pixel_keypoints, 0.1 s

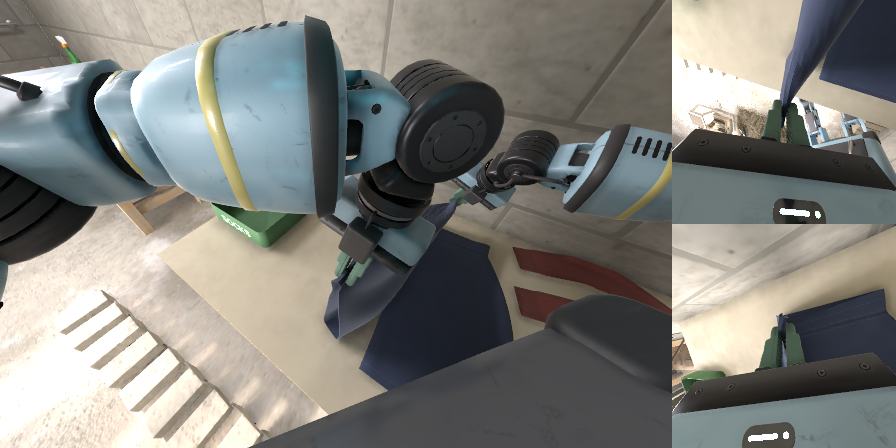R 320 -65 592, -6 23 97, 75 65 -11, 7. L 17 66 311, -27 69 67, 80 55 -24, 9. Base. Head -17 46. Camera 521, 0 -70 -72

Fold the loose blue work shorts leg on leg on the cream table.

R647431503612457502618464503 L538471501513576502499560498 B497497496
